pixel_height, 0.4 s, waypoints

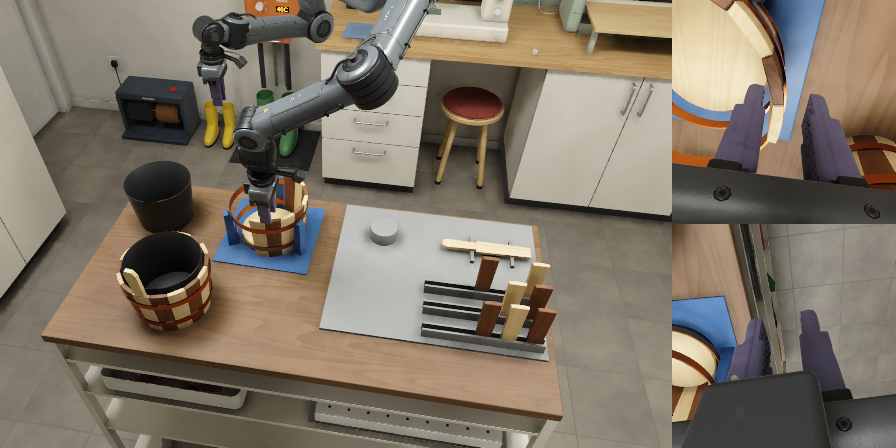R -341 875 1444, 0 100 0, 9 0 100, 25. L -167 963 1037, 2 100 8, -19 8 -98, 30. Base. Camera 1155, 1 69 72, 100 -1 0

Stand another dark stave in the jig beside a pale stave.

R218098280500500500500 L322220195498499500500 B500500500
